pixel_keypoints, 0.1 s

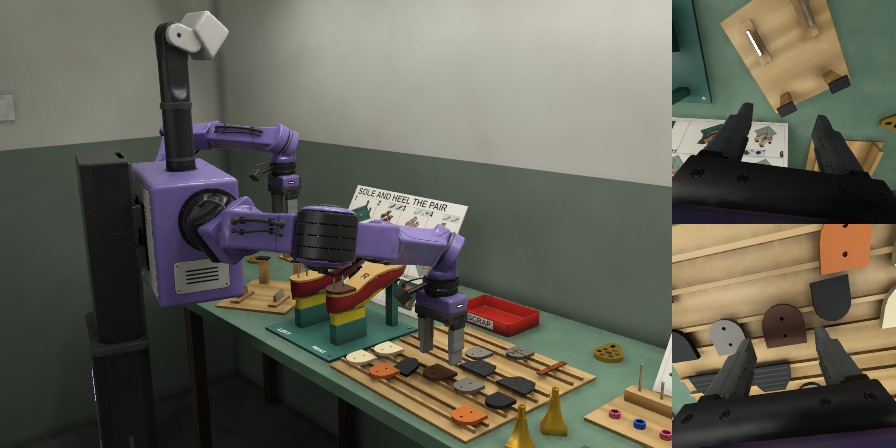R 204 249 1334, 3 97 23, -60 -17 78, 67. L -137 -13 1834, 2 97 24, -52 -19 84, 68. Base. Camera 621, -3 -97 -23

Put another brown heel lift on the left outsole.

R602620504618717504587695504 L447426500
